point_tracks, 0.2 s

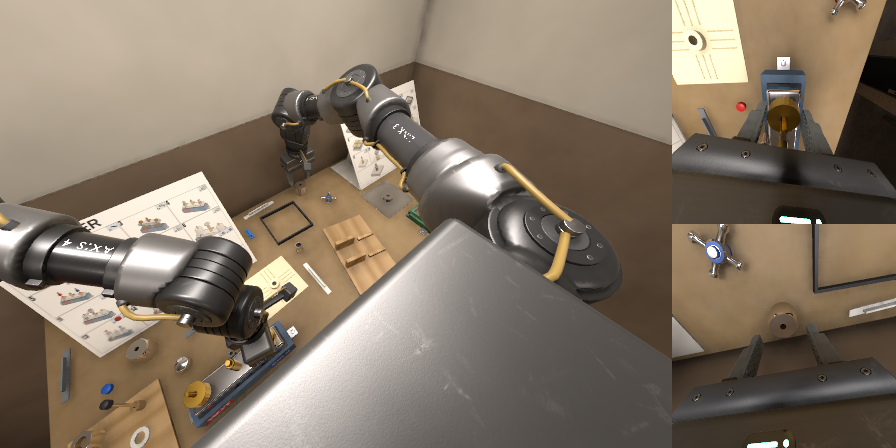R -139 -173 845, -9 52 85, -76 51 -39, 61. L -152 250 486, 0 61 79, 47 70 -54, 47. Base. Camera 637, 0 -61 -79
0: (296.2, 152.0, 0.743)
1: (306.9, 172.6, 0.861)
2: (289.1, 181.9, 0.829)
10: (248.3, 323.7, 0.392)
11: (269.9, 353.7, 0.468)
12: (260.6, 323.6, 0.505)
base: (0.000, 0.000, 0.000)

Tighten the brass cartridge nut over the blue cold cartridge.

0: (296.2, 151.9, 0.743)
1: (306.9, 172.6, 0.861)
2: (289.1, 181.8, 0.829)
10: (247.9, 323.7, 0.392)
11: (277.0, 346.8, 0.476)
12: (253.4, 329.6, 0.497)
